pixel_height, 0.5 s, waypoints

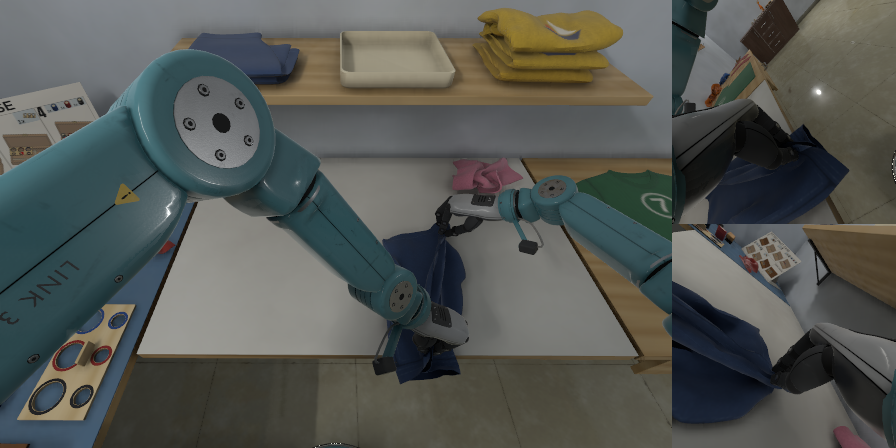R 248 548 447, -24 96 13, -83 -28 48, 0, tips 15 36 124, 20 49 125, 5 50 125. L 167 550 185, 2 100 1, -100 2 -1, 0, tips 16 -36 125, 21 -50 125, 5 -47 126. Base. Head 0 50. Camera 606, 0 76 65, 100 0 0

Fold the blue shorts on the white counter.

R445230052500500500500t503521492i499486494m500494497 L432348051499500500500t503474489i499518492m499507496 B500500500 E500499
